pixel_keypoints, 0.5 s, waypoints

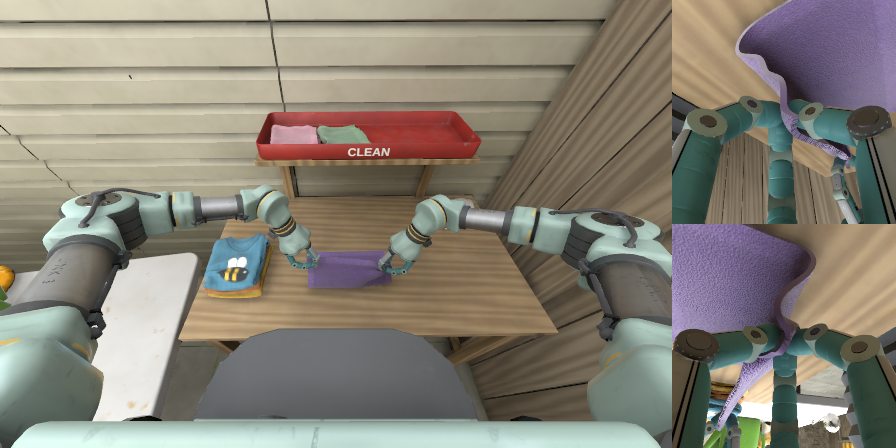R 158 138 702, -38 70 61, -9 63 -77, 1, tips 0 -11 143, 4 5 141, -7 5 143. L -74 118 684, 37 70 61, 1 -66 75, 0, tips 0 9 143, 6 -5 142, -4 -5 142. Base. Head 0 48. Camera 701, 0 -67 -75

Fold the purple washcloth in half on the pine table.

R567519565546549567547565538t500524483i474482474m529482471 L460508596478538596477555565t500475483i472518472m527519472 B500500500
